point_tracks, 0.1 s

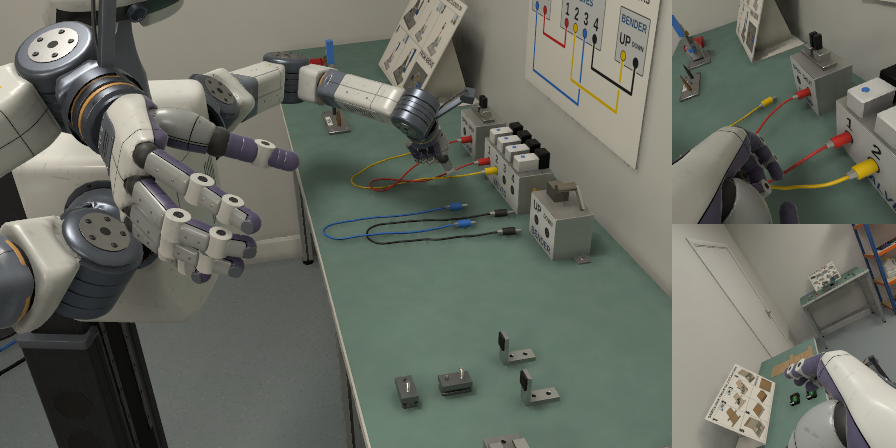R -50 -23 508, 94 33 -2, -17 44 -88, 96, tips 15 -12 123, 21 106 124, 4 106 125, -13 107 122, -28 104 102. L 232 -115 1509, 45 75 49, 12 50 -86, 12, tips 18 -28 106, 17 -66 108, 7 -43 74, -10 -40 66, -21 -39 59. Base. Camera 734, -7 -86 -50
0: (101.3, 132.8, 0.510)
1: (282.9, 159.0, 0.559)
2: (239.4, 227.0, 0.457)
3: (0.015, -0.012, 0.123)
4: (0.021, 0.106, 0.124)
5: (0.004, 0.106, 0.125)
6: (-0.013, 0.107, 0.122)
7: (-0.028, 0.104, 0.102)
10: (424.8, 119.9, 1.450)
11: (449.2, 170.7, 1.495)
12: (445.3, 164.1, 1.522)
13: (0.018, -0.028, 0.106)
14: (0.017, -0.066, 0.108)
15: (0.007, -0.043, 0.074)
16: (-0.010, -0.040, 0.066)
17: (-0.021, -0.039, 0.059)
base: (0.000, 0.000, 0.000)

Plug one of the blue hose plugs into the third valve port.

0: (101.8, 132.9, 0.510)
1: (283.3, 159.1, 0.559)
2: (240.1, 227.2, 0.457)
10: (420.3, 134.1, 1.410)
11: (446.3, 185.8, 1.454)
12: (442.6, 178.9, 1.481)
